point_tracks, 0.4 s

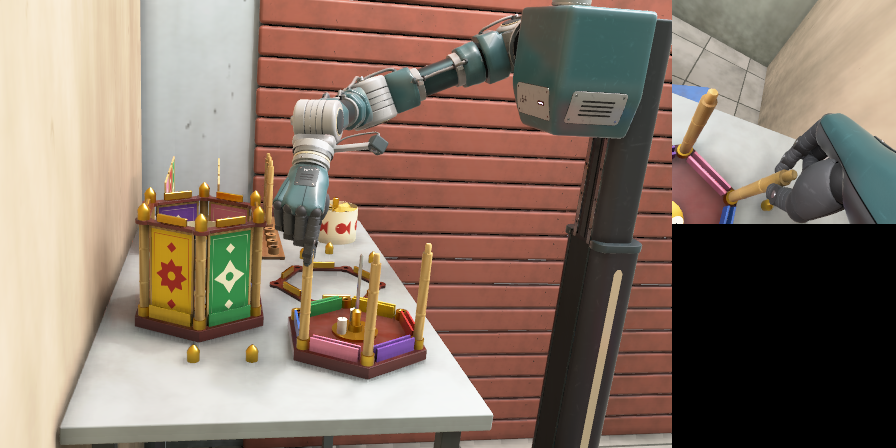R -43 48 1044, -8 96 27, -14 26 -96, 4, tips 16 33 125, 16 57 125, 7 45 63, -10 42 56, -22 41 51. Base. Camera 514, 7 -96 -28
0: (312.8, 178.5, 1.011)
1: (308.9, 251.6, 1.055)
2: (306.2, 256.2, 1.033)
3: (0.016, 0.033, 0.125)
4: (0.016, 0.057, 0.125)
5: (0.007, 0.045, 0.063)
6: (-0.010, 0.042, 0.056)
7: (-0.022, 0.041, 0.051)
base: (0.000, 0.000, 0.000)

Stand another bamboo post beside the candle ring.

0: (312.8, 178.8, 1.011)
1: (309.1, 251.6, 1.056)
2: (306.1, 256.8, 1.031)
3: (0.016, 0.030, 0.125)
4: (0.016, 0.060, 0.126)
6: (-0.010, 0.042, 0.057)
7: (-0.021, 0.041, 0.051)
